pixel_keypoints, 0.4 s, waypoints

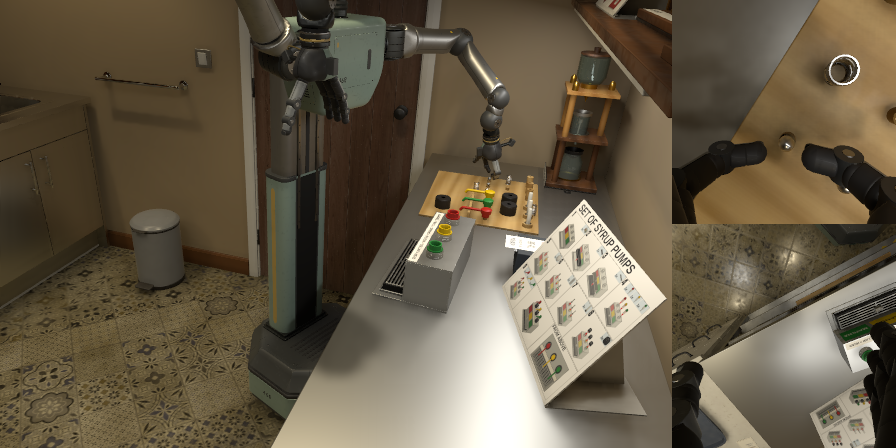R -46 -213 1116, -4 89 45, 67 -31 67, 126, tips 0 -75 145, 23 74 147, 0 74 147, -23 74 147. L 591 -188 2068, 17 78 61, 19 58 -79, 24, tips 0 22 129, 23 -101 131, 0 -20 131, -23 -102 130. Base. Camera 1626, 3 -90 -44

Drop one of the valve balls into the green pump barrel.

R478255500451354500500335500 L652392505654436507650429502t500495500i500497497m500505500r500500500 B500500500
